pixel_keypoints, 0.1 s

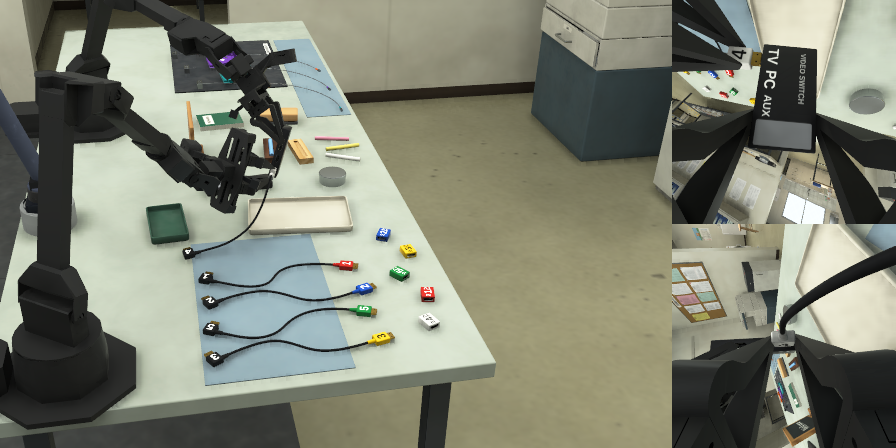R -129 -96 1585, 59 -3 81, -30 92 25, 18. L -103 -167 1623, 57 81 15, 3 -21 98, 51. Camera 827, 2 -87 -50

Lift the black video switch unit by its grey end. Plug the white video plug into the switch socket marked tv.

R387420502433410502429432501 L409291500447365497445370503
